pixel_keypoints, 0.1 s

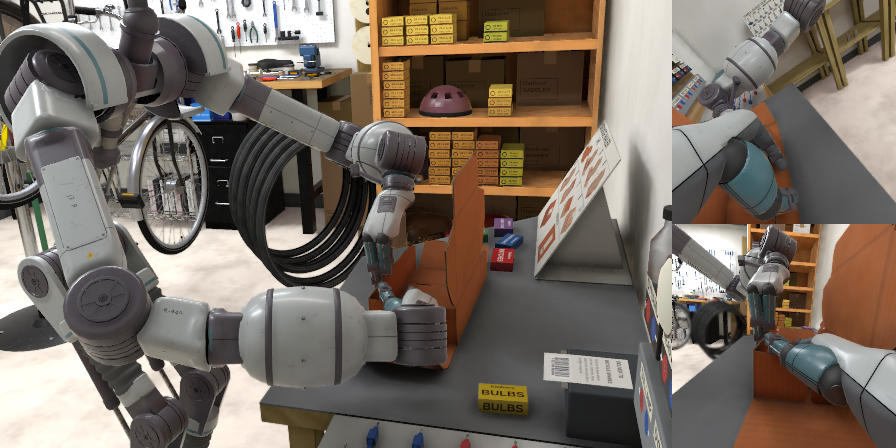R 109 208 1207, -23 59 78, 50 -61 61, 15, tips 89 110 105, 41 141 146, 8 150 154. L 92 103 1311, 6 94 32, 28 -33 90, 16, tips 21 -33 153, 23 -84 155, 9 -54 93. Base. Camera 591, -6 -94 -32

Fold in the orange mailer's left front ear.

R582635504552691503563668505t498497504i501500500m499499501 L544492500548573498544582502t500500500i500500500m500500499 B500500500
